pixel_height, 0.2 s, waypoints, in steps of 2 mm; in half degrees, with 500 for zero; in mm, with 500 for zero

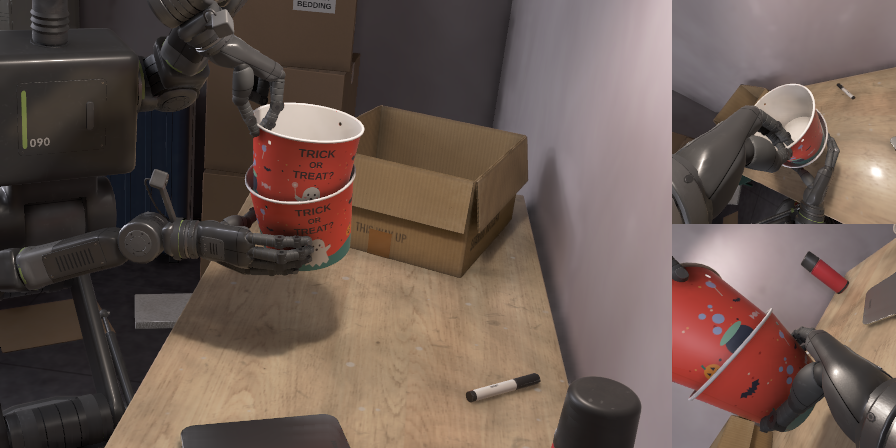R -30 549 1293, 85 -12 51, 51 2 -86, 96, tips 14 -22 117, 21 121 115, 4 119 117, -13 115 116, -28 112 97. L -78 385 1253, 8 100 -1, -87 7 -50, 0, tips 14 -41 123, 23 -51 124, 5 -51 125, -10 -43 56, -22 -41 51. Camera 1556, 3 39 92, 100 -9 0

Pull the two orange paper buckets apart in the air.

R286223503t501500500i500501500m500501500r500500501l500500500 L258127586504499492500t502471486i496514493m499517489r500500500l500500500
